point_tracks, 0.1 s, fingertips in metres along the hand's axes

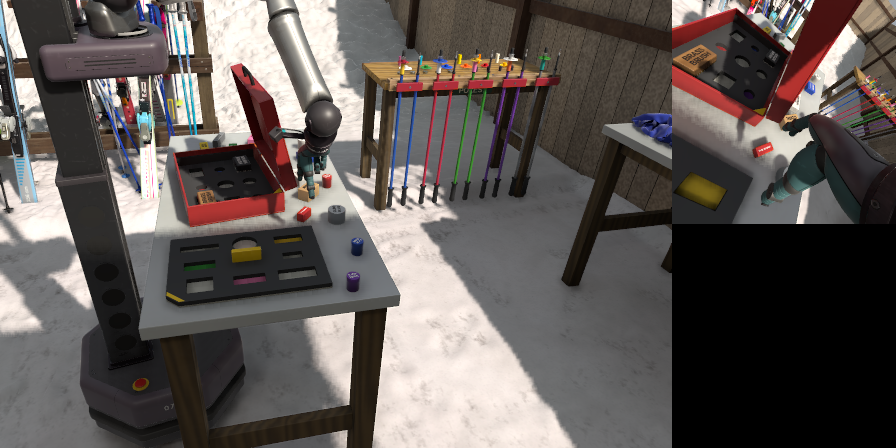R -74 -101 1246, -2 87 49, -24 -48 84, 96, tips 15 -9 124, 24 103 125, 6 103 126, -10 40 66, -22 39 60. Base. Camera 1471, 3 -85 -52
0: (305.9, 139.1, 1.188)
1: (310.8, 193.5, 1.197)
2: (302.1, 174.9, 1.295)
3 thumb: (0.015, -0.009, 0.124)
4 index: (0.024, 0.103, 0.125)
5 middle: (0.006, 0.103, 0.126)
6 ring: (-0.010, 0.040, 0.066)
7 little: (-0.022, 0.039, 0.060)
base: (0.000, 0.000, 0.000)

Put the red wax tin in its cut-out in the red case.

0: (321.2, 131.8, 1.251)
1: (325.8, 183.4, 1.264)
2: (316.5, 165.7, 1.360)
7 little: (-0.021, 0.039, 0.060)
